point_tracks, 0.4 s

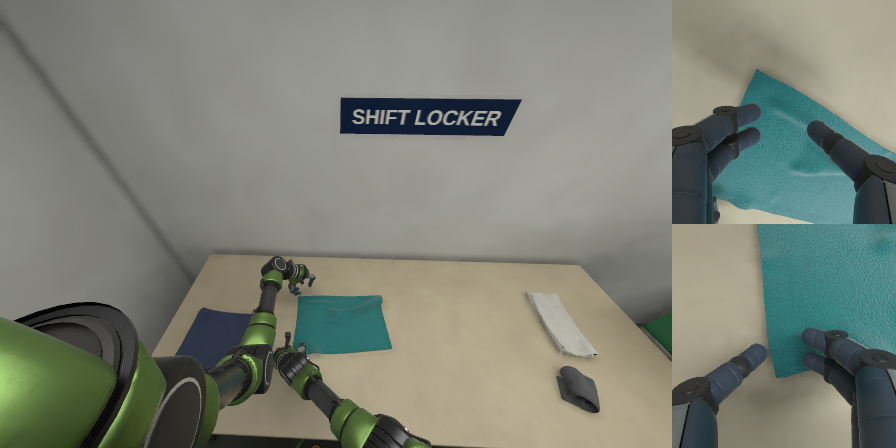R -167 500 904, 10 23 97, 99 -5 -10, 30, tips 0 -24 146, 12 23 147, -12 23 147. L -145 286 1013, 9 67 74, 88 -41 26, 40, tips 0 29 146, 12 -28 147, -12 -28 147. Base. Head 15 42. Camera 1810, 0 -74 -67
0: (283.9, 357.2, 0.788)
1: (287.6, 346.9, 0.907)
2: (299.6, 347.0, 0.902)
3: (0.000, -0.024, 0.146)
4: (0.012, 0.023, 0.147)
5: (-0.012, 0.023, 0.147)
10: (297.1, 273.1, 0.924)
11: (308.9, 283.2, 1.021)
12: (296.9, 289.5, 1.006)
13: (0.000, 0.029, 0.146)
14: (0.012, -0.028, 0.147)
15: (-0.012, -0.028, 0.147)
base: (0.000, 0.000, 0.000)
head: (0.260, 0.733)

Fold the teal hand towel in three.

0: (282.0, 357.2, 0.772)
1: (283.3, 346.2, 0.889)
2: (295.8, 346.6, 0.888)
5: (-0.012, 0.022, 0.147)
10: (297.1, 273.0, 0.924)
11: (308.9, 283.1, 1.021)
12: (296.8, 289.5, 1.006)
head: (0.262, 0.733)
